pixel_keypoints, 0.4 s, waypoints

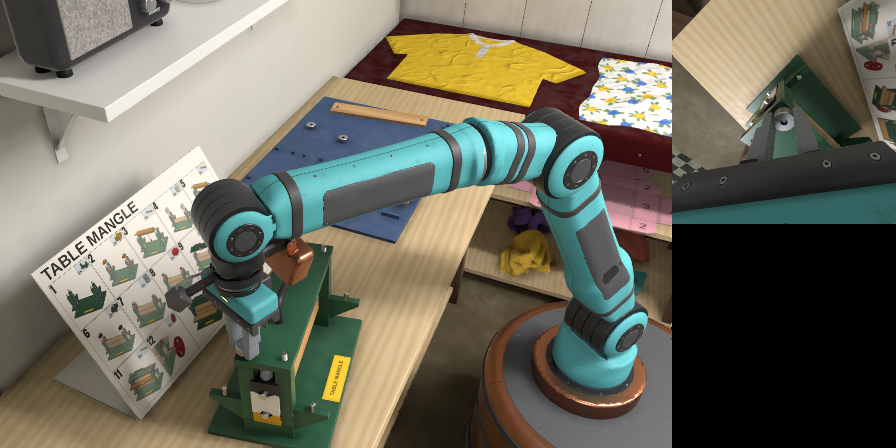R -133 173 963, -2 79 61, -71 -44 55, 23. Base. Camera 934, 1 -79 -61

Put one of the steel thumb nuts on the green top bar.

R402586501426680511389675491 B500500500
